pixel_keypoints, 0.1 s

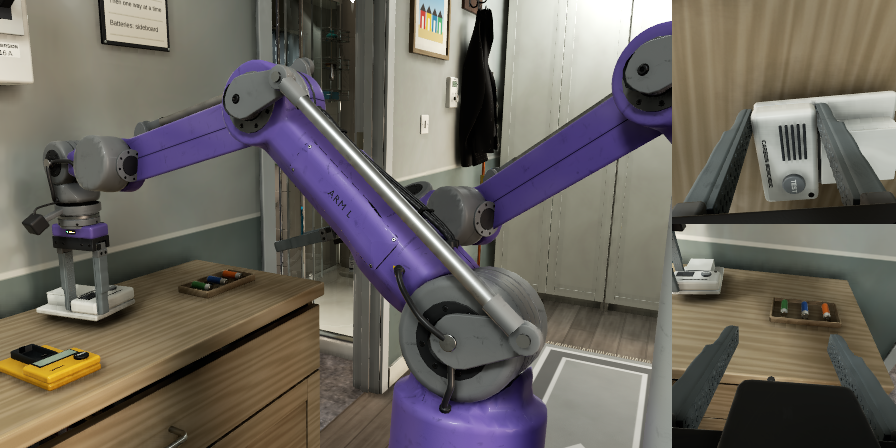R -69 29 1007, -83 21 52, 50 -16 85, 80. L -417 134 955, 0 98 19, -95 -6 32, 54. Camera 356, 0 -98 -19

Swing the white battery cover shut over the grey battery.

R517502500444531500475516500 L244520508234621504267626512
